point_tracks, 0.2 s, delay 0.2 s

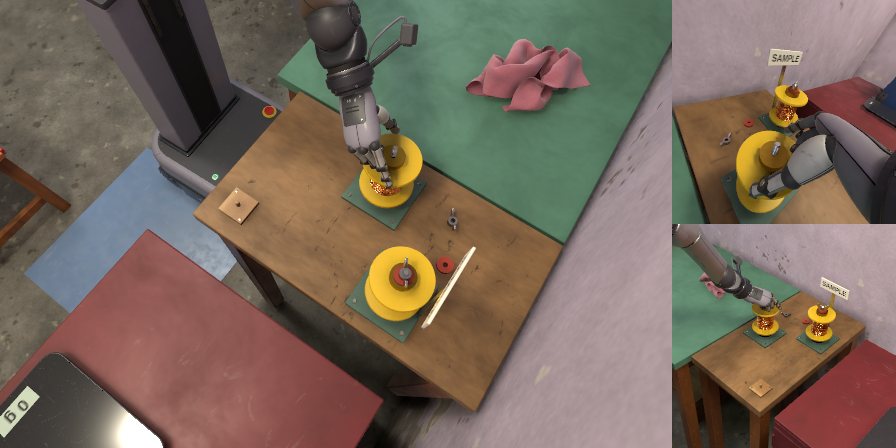R 82 -103 654, 51 38 77, -16 92 -35, 55, tips 13 -7 104, 13 86 105, 5 36 62, -8 34 55. Base. Camera 703, 1 -36 -93
0: (350.7, 107.0, 0.562)
1: (392.7, 132.6, 0.667)
2: (386.8, 176.5, 0.641)
3: (0.013, -0.007, 0.104)
4: (0.013, 0.086, 0.105)
5: (0.005, 0.036, 0.062)
6: (-0.008, 0.034, 0.055)
base: (0.000, 0.000, 0.000)

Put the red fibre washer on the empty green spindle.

0: (356.7, 92.8, 0.529)
1: (392.8, 128.7, 0.635)
2: (392.9, 158.1, 0.616)
3: (0.013, 0.010, 0.093)
4: (0.013, 0.070, 0.095)
5: (0.005, 0.036, 0.063)
6: (-0.009, 0.034, 0.055)
